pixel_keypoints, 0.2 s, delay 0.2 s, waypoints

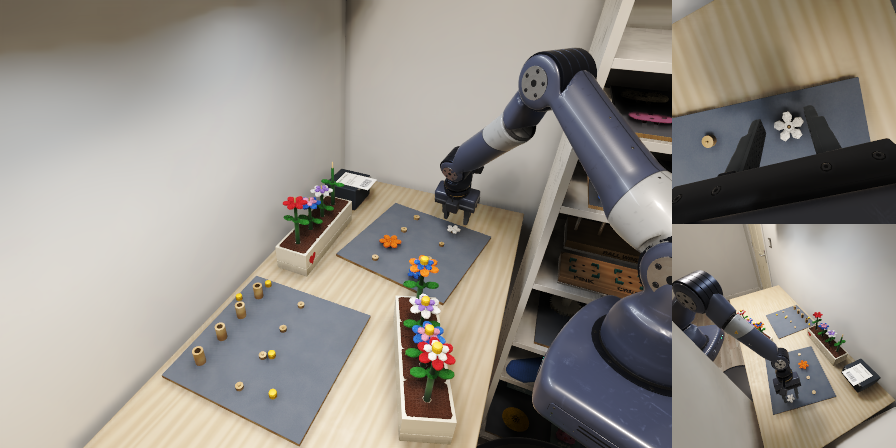R 349 -20 1206, 21 57 79, 84 31 -44, 47. Base. Camera 733, -1 -82 -57

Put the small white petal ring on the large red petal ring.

R617460511608493508627504510 B500500500
